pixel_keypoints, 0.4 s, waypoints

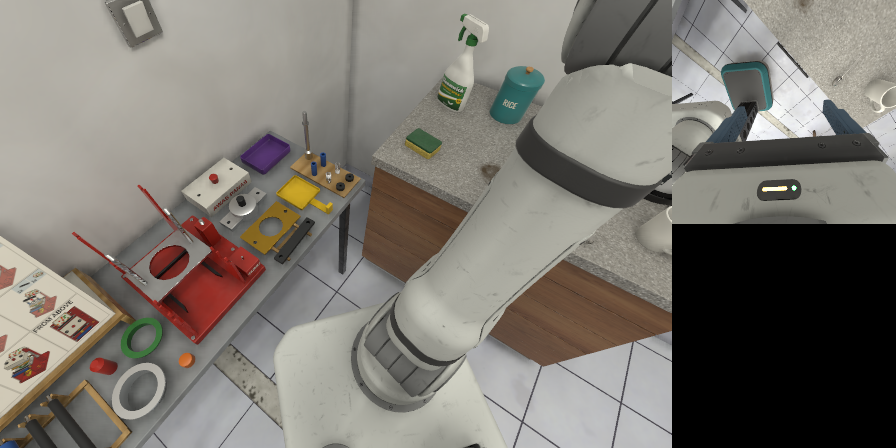R 434 -132 526, 0 55 84, 97 -21 14, 110. Base. Head -15 57. Camera 801, 0 -55 -84

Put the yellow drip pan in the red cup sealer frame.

R773348628 B500500500
